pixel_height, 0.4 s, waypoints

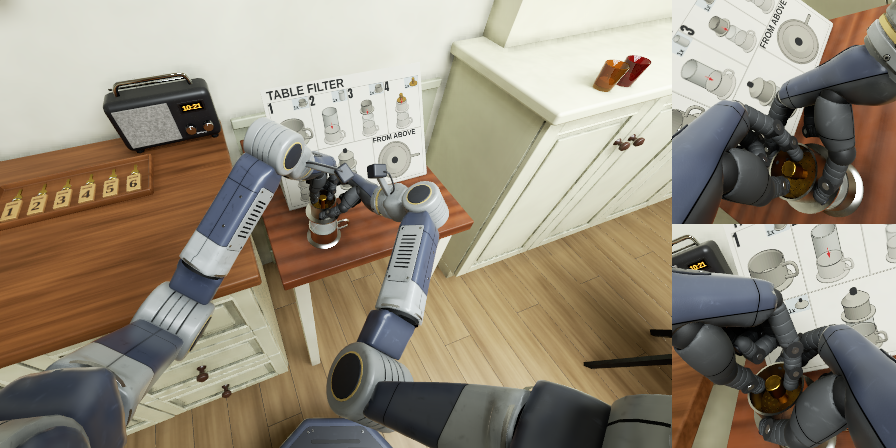R -27 510 467, -82 57 -4, -5 0 100, 52, tips 15 13 124, 24 79 125, 7 80 125, -10 43 56, -22 42 51. L -29 491 468, 0 100 0, -41 0 -91, 0, tips 2 -36 124, 28 -57 125, 7 -45 69, -10 -41 63, -22 -40 56. Base. Camera 631, 0 78 62, 100 0 0

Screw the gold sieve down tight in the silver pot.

R323202121500500500485t503538489i498480496m499480494r500500500l500500500 L321195141500500500511t515507500i487493500m500500499r500500500l500500500 B500500500
